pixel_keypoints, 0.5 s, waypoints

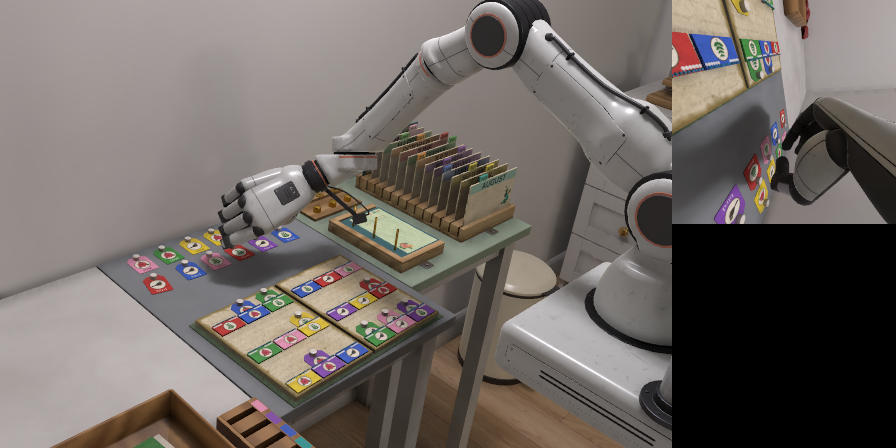R -201 29 1523, -68 40 61, -53 31 -79, 4, tips 24 48 155, 26 85 157, 9 62 105, -14 57 94, -30 56 85. Base. Camera 825, 9 -87 -48

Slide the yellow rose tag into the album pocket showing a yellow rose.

R412460556380493554371500551t500500500i500500500m500500500l501499498 B499500500
